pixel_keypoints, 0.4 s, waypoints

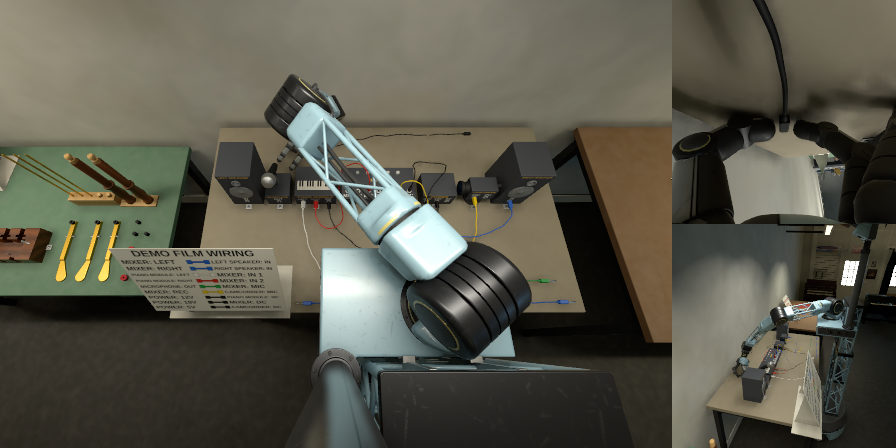R -177 -354 1316, -57 20 79, -30 85 -43, 19, tips 0 -22 156, 30 125 157, 0 21 160, -30 125 157. Base. Head 0 69. Camera 1105, 0 -36 -93

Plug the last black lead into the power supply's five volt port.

R472360505459377501458382507t500518492i500493506m500471483r500489509 B500500500 E500499
